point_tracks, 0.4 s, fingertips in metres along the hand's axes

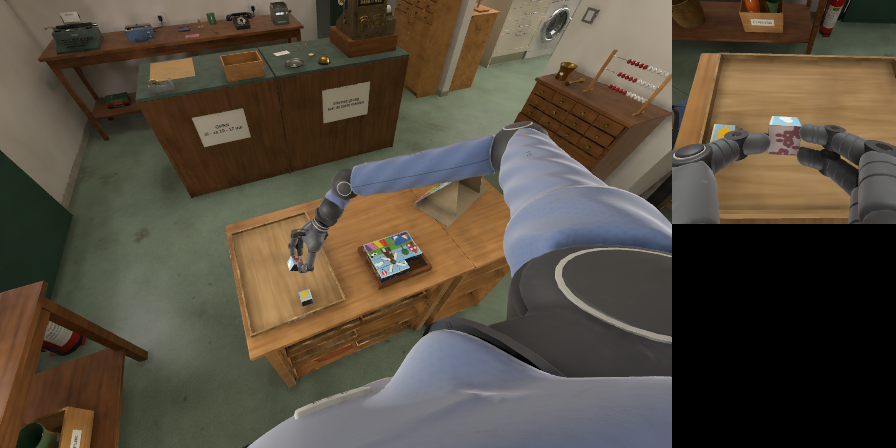R -139 131 995, -48 68 55, -33 -72 61, 32, tips 0 -27 159, 15 27 160, -15 27 160. Base. Head -28 50. Camera 959, 0 -64 -77
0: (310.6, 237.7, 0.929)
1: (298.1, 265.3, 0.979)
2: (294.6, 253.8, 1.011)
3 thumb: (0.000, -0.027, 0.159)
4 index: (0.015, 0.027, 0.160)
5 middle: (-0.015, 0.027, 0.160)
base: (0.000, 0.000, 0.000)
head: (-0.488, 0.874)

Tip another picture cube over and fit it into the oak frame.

0: (324.1, 243.4, 0.986)
1: (297.6, 263.6, 0.996)
2: (295.4, 255.4, 1.018)
3 thumb: (0.000, -0.022, 0.156)
4 index: (0.015, 0.023, 0.158)
5 middle: (-0.015, 0.021, 0.158)
head: (-0.487, 0.874)
